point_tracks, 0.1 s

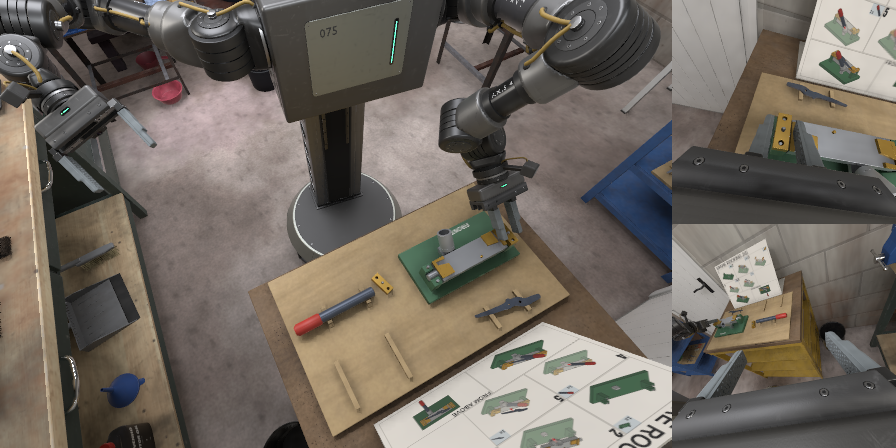R -375 -106 578, 66 74 15, -74 67 -8, 110. L 380 15 725, 38 90 19, -89 41 -18, 28. Camera 752, -4 -46 -89
0: (67.2, 107.8, 0.559)
1: (149.7, 138.1, 0.583)
2: (91.1, 186.9, 0.573)
10: (492.4, 179.0, 0.701)
11: (499.2, 234.5, 0.720)
12: (516.8, 225.3, 0.729)

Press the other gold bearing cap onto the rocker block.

0: (67.4, 107.6, 0.559)
1: (149.8, 138.0, 0.582)
2: (91.1, 186.7, 0.572)
10: (492.4, 178.9, 0.701)
11: (499.3, 234.4, 0.721)
12: (516.9, 225.2, 0.729)
